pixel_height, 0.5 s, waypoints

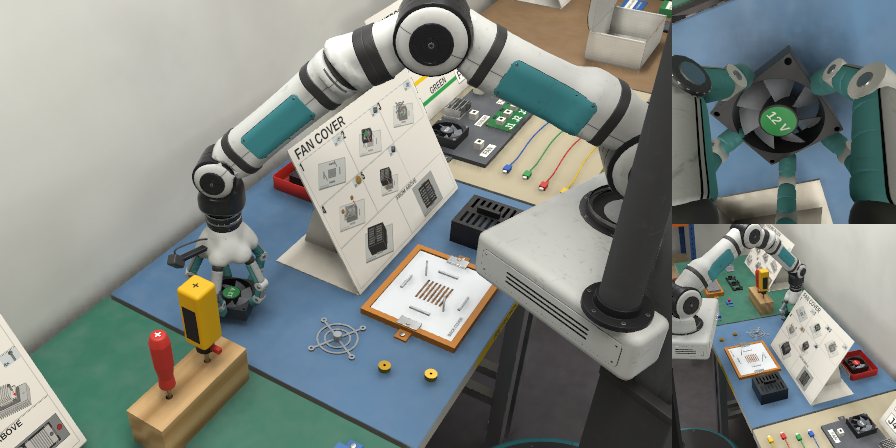R -193 880 995, -1 100 0, 24 0 97, 78, tips 0 -51 146, 43 -14 146, 24 38 145, -24 39 145, -44 -14 146. Base. Camera 922, 0 59 80, 100 1 0

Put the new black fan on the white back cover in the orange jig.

R227248135504499535485t500523494i474508490m491475492r508474492l528508490 B500500500
